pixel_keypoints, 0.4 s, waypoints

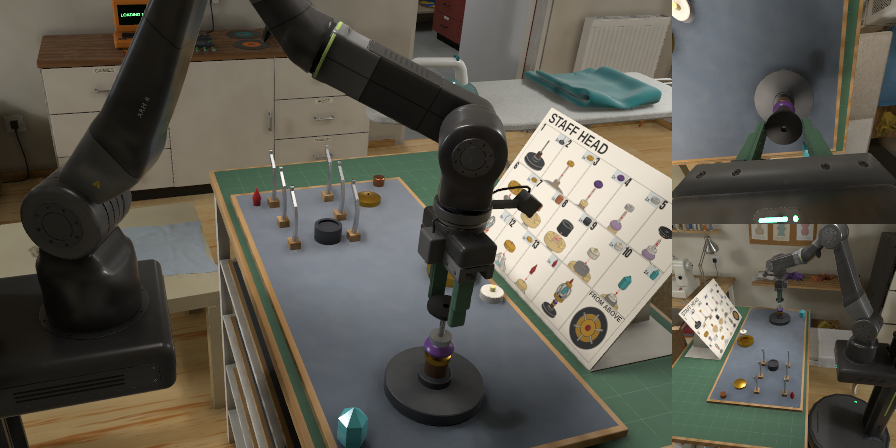R 145 105 858, -5 87 50, 30 49 -82, 48. Base. Camera 1539, 4 -87 -50

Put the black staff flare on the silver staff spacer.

R619510507598607502616647511 B500500500
